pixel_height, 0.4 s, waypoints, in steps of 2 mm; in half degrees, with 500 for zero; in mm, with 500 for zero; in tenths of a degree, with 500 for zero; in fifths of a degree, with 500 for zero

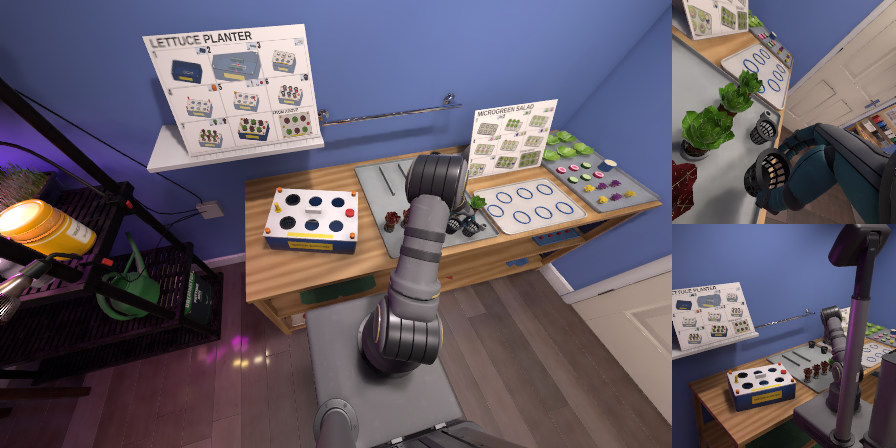R 428 655 469, 0 100 0, 100 0 -9, 52, tips 13 6 104, 20 71 106, 5 71 105. Base. Head -13 55. Camera 1517, 0 82 58, 100 0 0

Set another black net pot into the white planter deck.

R433209455499479500485t500510500i500496500m500493499 B500500500
